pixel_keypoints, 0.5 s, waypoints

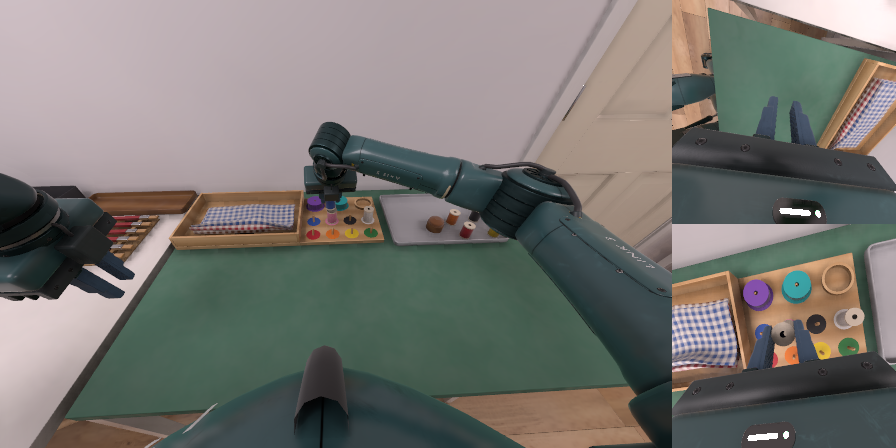R -15 -68 583, -3 31 95, 100 -6 5, 27. L -324 86 331, -1 64 77, -4 -77 64, 18. Base. Camera 436, 0 -75 -66

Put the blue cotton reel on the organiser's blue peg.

R472433537468467530483466530 B500500500
